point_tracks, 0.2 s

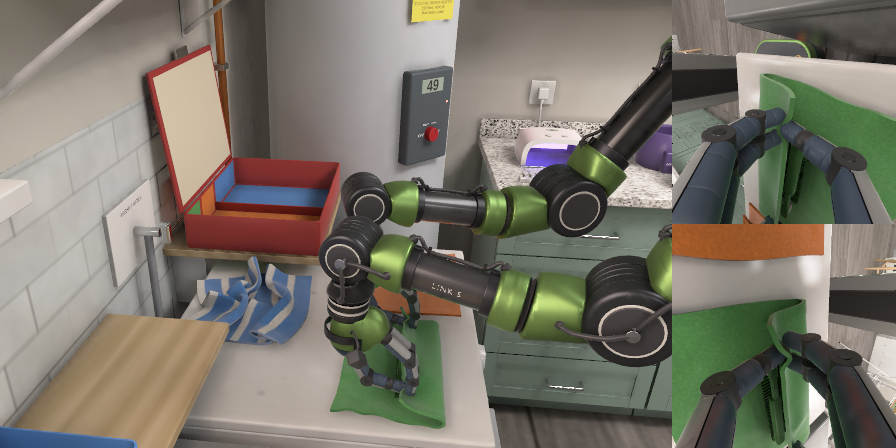R 124 166 1030, 59 76 26, 79 -50 -34, 0, tips 0 -7 146, 12 7 149, -12 7 148. L 100 238 876, 60 76 27, -79 50 35, 0, tips 0 5 145, 12 -7 147, -12 -7 147. Base. Camera 628, 1 -91 -42
0: (365.8, 267.0, 0.998)
1: (400.8, 320.2, 1.033)
2: (410.4, 315.1, 1.026)
3: (0.000, -0.007, 0.146)
4: (0.012, 0.007, 0.149)
5: (-0.012, 0.007, 0.148)
10: (354.5, 325.7, 0.844)
11: (396.6, 385.4, 0.879)
12: (407.7, 380.0, 0.872)
13: (0.000, 0.005, 0.145)
14: (0.012, -0.007, 0.147)
15: (-0.012, -0.007, 0.147)
base: (0.000, 0.000, 0.000)

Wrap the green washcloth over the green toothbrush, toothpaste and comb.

0: (361.7, 269.1, 1.001)
1: (399.4, 320.7, 1.035)
2: (408.6, 315.3, 1.028)
3: (0.000, 0.011, 0.136)
4: (0.012, -0.011, 0.140)
5: (-0.012, -0.009, 0.141)
10: (351.0, 327.7, 0.847)
11: (395.5, 386.3, 0.880)
12: (406.4, 380.5, 0.873)
13: (0.000, -0.010, 0.136)
14: (0.012, 0.007, 0.140)
15: (-0.012, 0.008, 0.140)
